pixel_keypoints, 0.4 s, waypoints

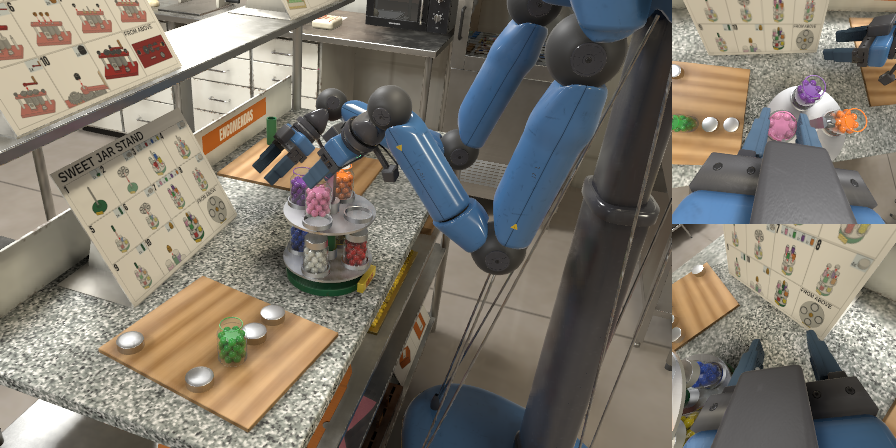R -166 -122 1446, -70 71 -1, -48 -46 75, 62. L -34 -93 1189, -56 46 69, 59 -38 72, 38. Base. Camera 1623, 4 -87 -50

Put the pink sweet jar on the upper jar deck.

R464367500 L516380502489425499473436504
